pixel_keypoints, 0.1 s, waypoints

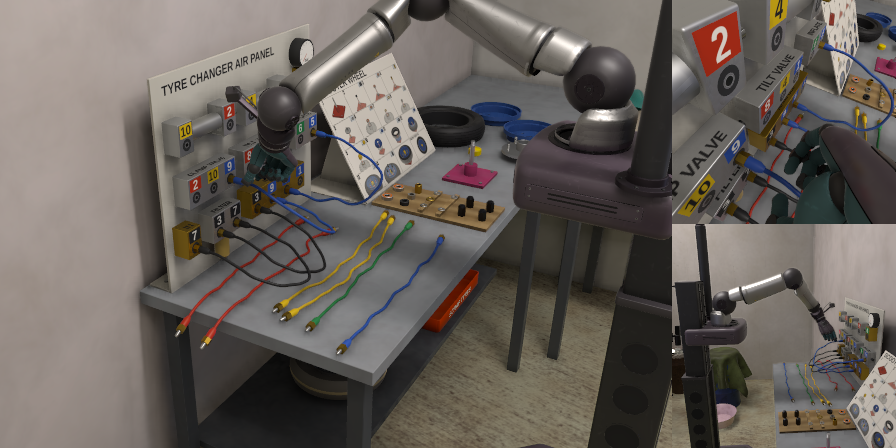R -166 -80 1523, -47 77 42, 37 -26 89, 12, tips 18 28 106, 17 66 108, 6 44 74, -10 40 66, -21 39 60. Base. Camera 1616, 1 -89 -45

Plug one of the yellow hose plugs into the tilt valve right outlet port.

R464394458434480445435470451t500499500i500500500m500500500r500500500l500500499 B500500500
